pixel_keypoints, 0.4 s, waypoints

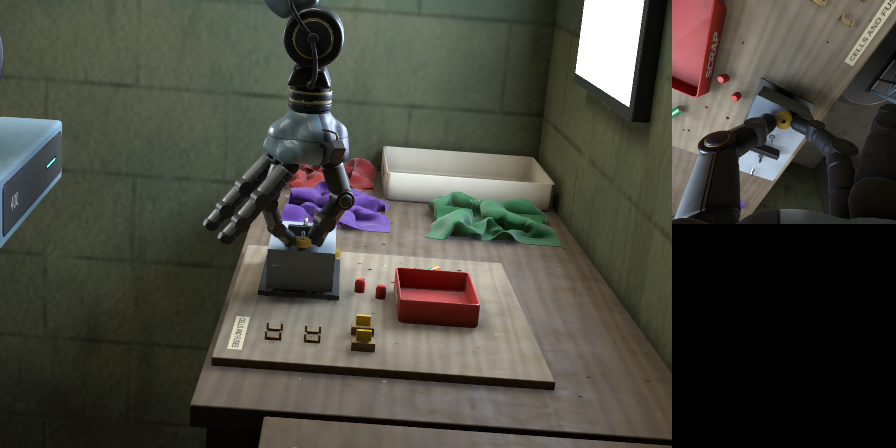R -48 11 1593, -7 96 26, -92 4 -40, 18, tips 0 -22 175, 30 121 160, 0 19 177, -30 124 158. Camera 1326, 7 -96 -26

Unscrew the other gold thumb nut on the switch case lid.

R471388500469508502463514498t500512496i500502499m500481492r500500500
